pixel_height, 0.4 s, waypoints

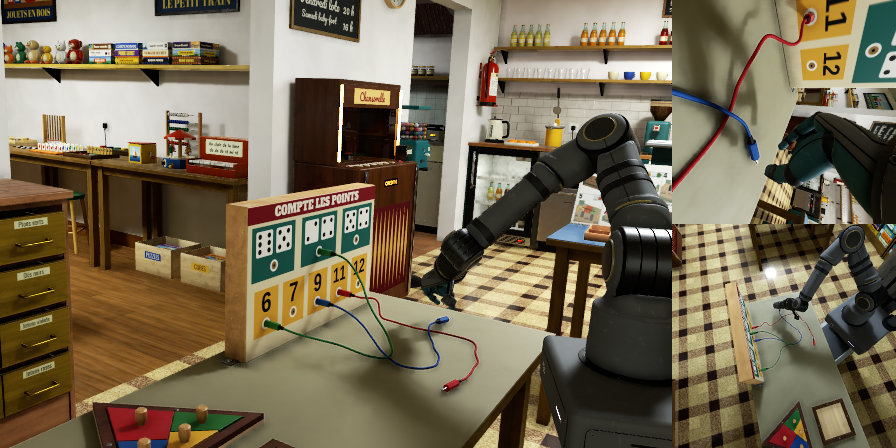R 250 410 1256, 45 78 43, -69 0 72, 15, tips 12 20 105, 13 59 105, 5 36 62. Base. Camera 457, 1 19 98, 100 -4 0

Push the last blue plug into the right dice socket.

R442317012498500502501t500500500i500500500m500500500 B500500500
